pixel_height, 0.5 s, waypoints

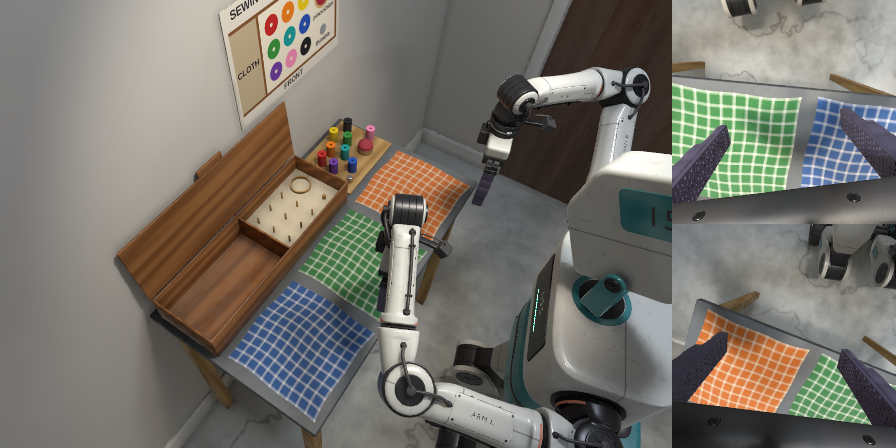R 367 888 767, 0 100 0, -34 0 -94, 128. L 135 951 522, 0 100 0, -34 0 -94, 128. Base. Camera 1107, 1 81 58, 100 -1 0

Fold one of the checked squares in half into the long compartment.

R481179218 L389280155 B613500500
